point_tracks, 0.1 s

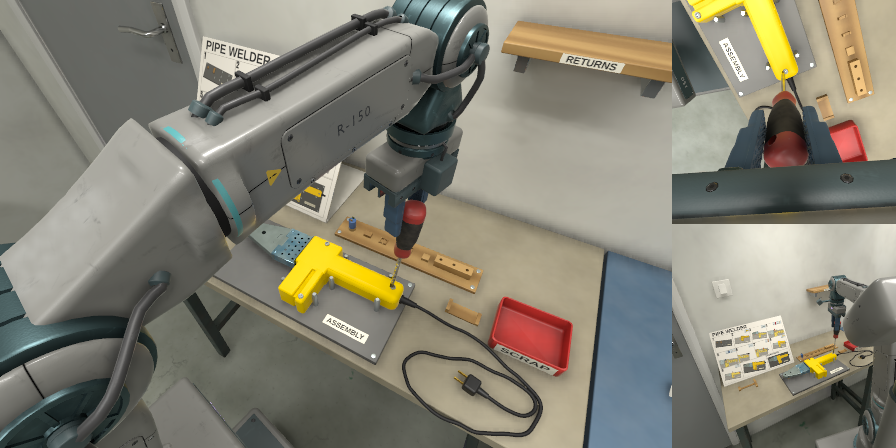R 89 -9 472, 3 67 75, 74 -52 43, 32. Camera 567, -3 -67 -74
0: (415.5, 139.8, 0.382)
1: (389.5, 226.9, 0.461)
2: (415.6, 206.5, 0.483)

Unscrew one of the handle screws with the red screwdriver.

0: (416.7, 145.6, 0.390)
1: (401.2, 232.5, 0.465)
2: (406.1, 209.5, 0.493)
